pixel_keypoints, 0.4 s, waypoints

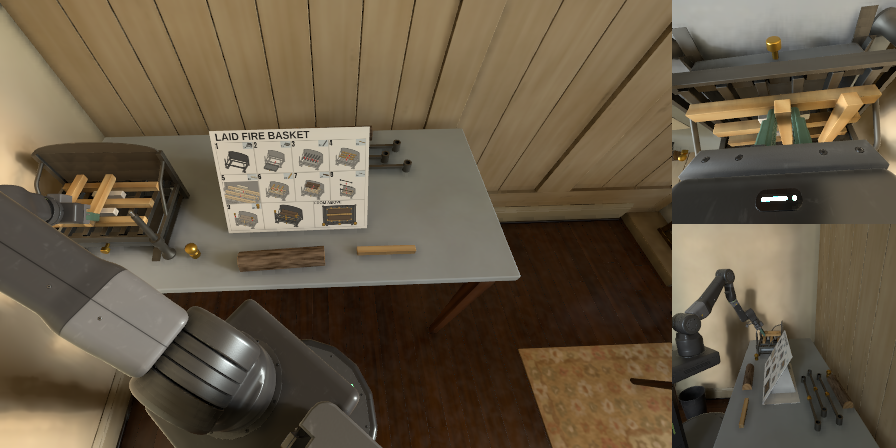R -657 -18 830, -5 6 100, -100 0 -5, 19. Base. Camera 810, 0 -55 -83

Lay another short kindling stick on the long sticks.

R215481501265488501243488501 B500500500
